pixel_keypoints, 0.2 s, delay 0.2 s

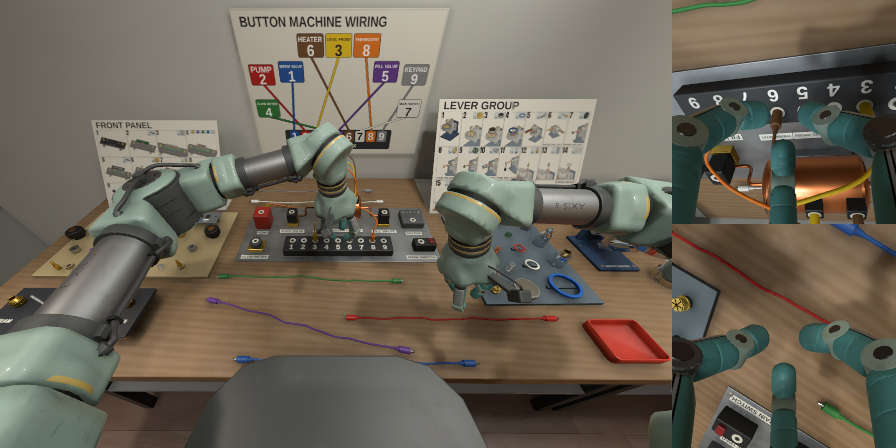R 258 141 479, 29 71 64, -95 17 24, 24, tips 0 -20 146, 18 10 147, -17 10 147. L 12 21 600, 12 63 77, -93 34 -13, 23, tips 0 19 147, 17 -10 147, -17 -10 146. Base. Head 0 42. Camera 547, 0 -73 -68

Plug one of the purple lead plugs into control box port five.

R604568498618620493591622499t500499501i500500500m500500500 L452477439447532442468529442t500500500i499500499m500500500 B500500500
